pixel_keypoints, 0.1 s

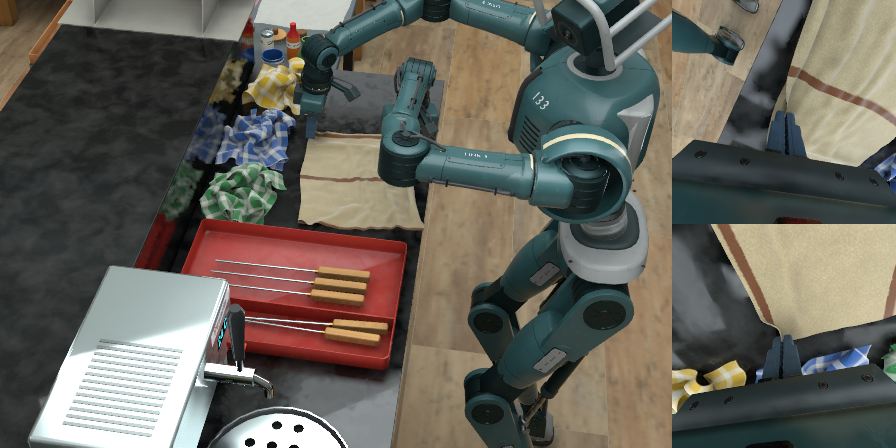R -55 -206 2223, -10 73 68, -15 66 -73, 2. L 144 -151 2152, -10 72 69, -98 4 -18, 2. Base. Camera 1359, 1 -74 -67

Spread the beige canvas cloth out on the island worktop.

R479295500475356501473366499 L582332498563396498575396499
